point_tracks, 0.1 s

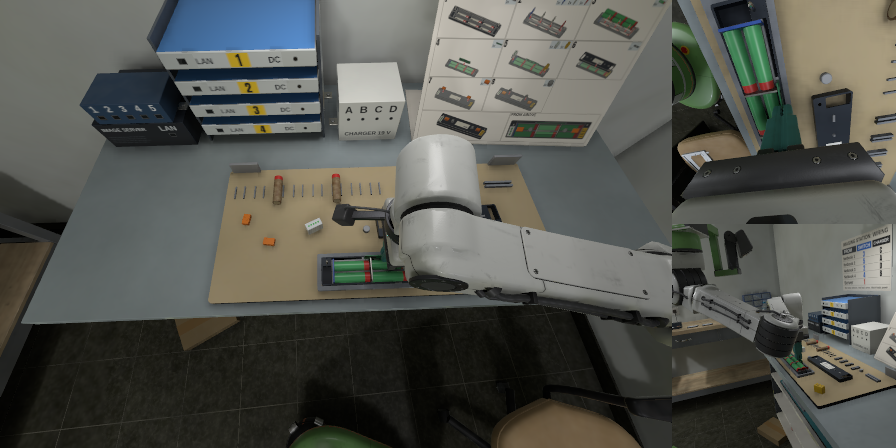R 97 54 448, 0 41 91, -4 -91 41, 2. Base. Head 18 65. Camera 472, 0 -42 -91
0: (406.1, 225.8, 0.339)
1: (389.6, 258.7, 0.444)
2: (388.0, 246.8, 0.453)
base: (0.000, 0.000, 0.000)
head: (0.317, 1.134)

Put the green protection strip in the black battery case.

0: (406.1, 225.9, 0.339)
1: (390.5, 264.9, 0.439)
2: (387.2, 240.9, 0.458)
